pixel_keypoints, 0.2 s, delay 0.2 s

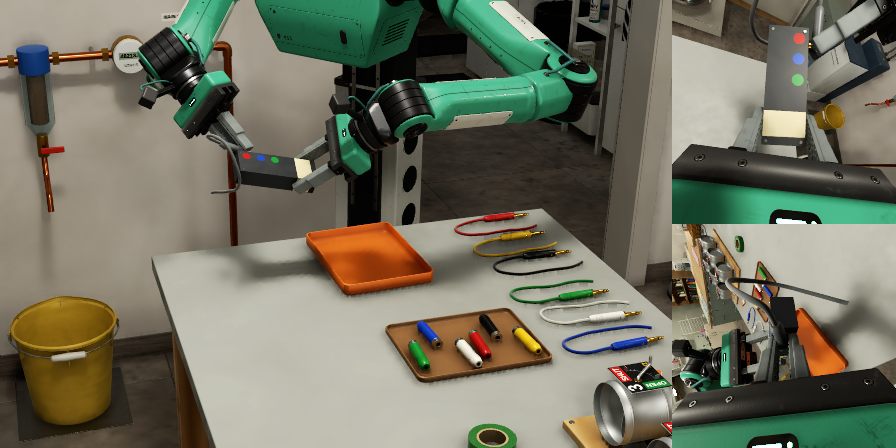R -154 -122 1815, 62 76 -20, -57 60 56, 12. L -58 -81 1825, -80 47 37, -9 -71 70, 47. Camera 1752, 0 -91 -41

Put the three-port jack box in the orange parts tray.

R368298511409375509403387505 L523368500463404500463437504
